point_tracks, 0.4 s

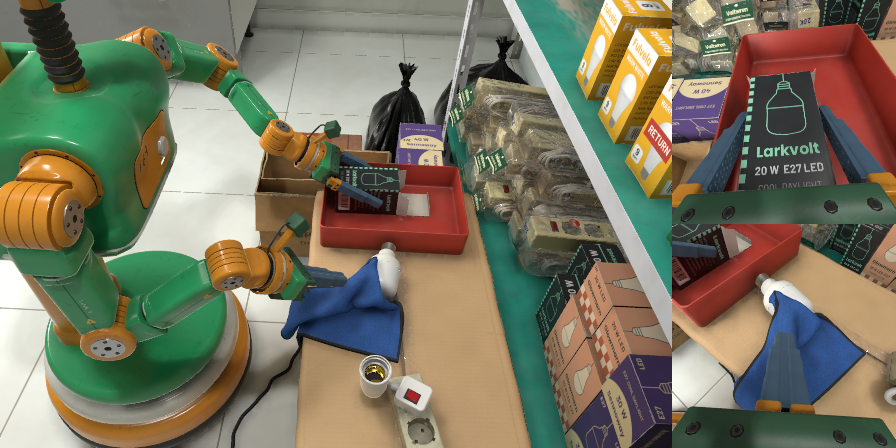R 3 91 852, 64 16 75, 53 61 -59, 0. L 81 -75 1060, 85 39 35, -4 72 -69, 78. Camera 1076, 2 -70 -72
0: (285.2, 271.6, 0.762)
1: (333.7, 274.1, 0.858)
2: (340.2, 282.2, 0.846)
10: (324.4, 161.1, 1.018)
11: (374.6, 202.9, 1.026)
12: (374.2, 170.9, 1.094)

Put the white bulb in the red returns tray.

0: (285.5, 271.5, 0.762)
1: (334.0, 274.0, 0.858)
2: (340.6, 282.2, 0.846)
10: (321.6, 142.1, 0.985)
11: (372.9, 186.4, 0.992)
12: (373.4, 154.2, 1.060)
